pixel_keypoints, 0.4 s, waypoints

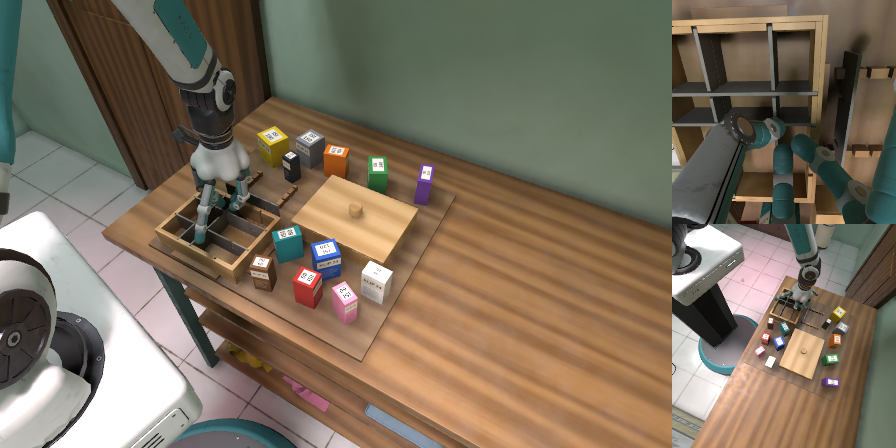R -220 -47 858, -6 68 73, 100 -1 9, 12, tips 0 -12 147, 112 -36 129, 8 12 145, -10 12 147, -112 -36 129. Base. Camera 685, -1 -67 -75

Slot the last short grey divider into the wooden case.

R398375530398452517409445528t500500500i500500500m500500501r500500500l500500500 B500500500
